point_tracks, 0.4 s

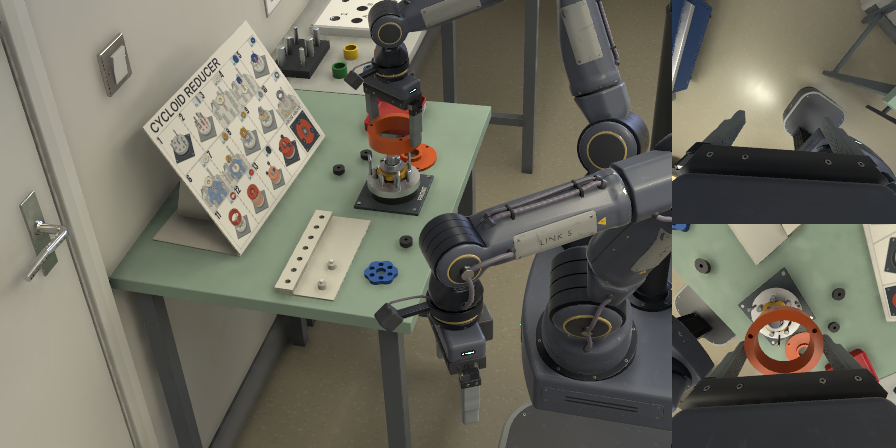R 113 -182 1950, 9 79 61, -67 -40 63, 103. L 159 206 1330, 9 79 61, -19 -59 79, 110. Base. Camera 1186, -9 -79 -61
0: (390.1, 73.6, 1.878)
1: (416.4, 139.8, 1.912)
2: (371.5, 117.6, 1.989)
10: (454.0, 313.0, 1.257)
11: (442.4, 346.0, 1.382)
12: (470.3, 416.5, 1.279)
base: (0.000, 0.000, 0.000)

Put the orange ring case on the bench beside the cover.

0: (403.1, 60.8, 1.949)
1: (424.9, 123.2, 1.989)
2: (387.6, 105.4, 2.054)
10: (454.6, 312.5, 1.257)
11: (442.8, 345.5, 1.382)
12: (470.7, 416.0, 1.280)
